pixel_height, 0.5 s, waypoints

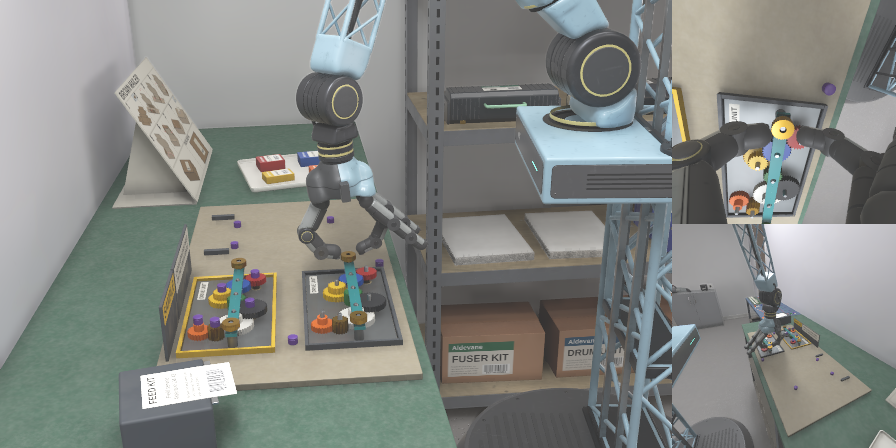R 3 579 1304, 9 100 1, 98 -9 15, 26, tips 0 -26 158, 30 125 157, 0 24 160, -30 123 159. Base. Camera 639, -1 37 93, 100 3 0

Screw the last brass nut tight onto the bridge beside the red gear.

R348253059500510500489t500505500i500500500m500494500r500502498 B500500500
